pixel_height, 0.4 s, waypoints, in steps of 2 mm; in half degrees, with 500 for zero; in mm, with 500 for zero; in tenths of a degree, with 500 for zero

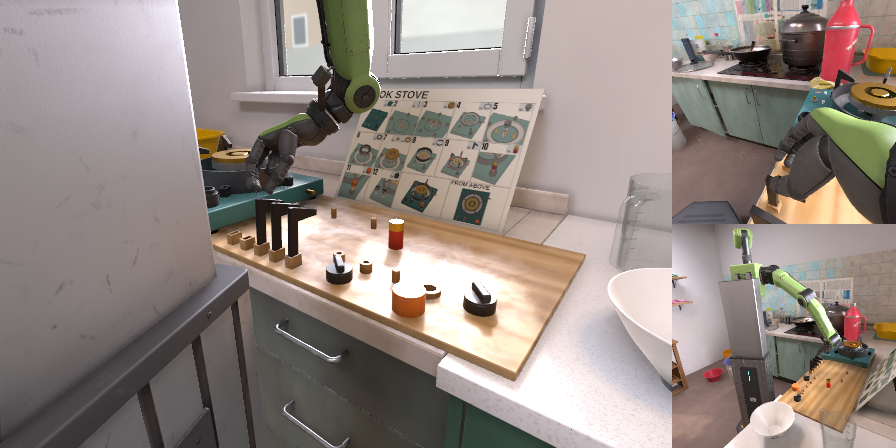R -127 167 642, -34 81 -48, -81 0 58, 19, tips 15 29 125, 24 63 125, 7 64 126, -10 41 66. Base. Camera 1097, -1 35 94, 100 2 0

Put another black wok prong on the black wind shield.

R260186464500499500501t499499500r500500500 B500500500
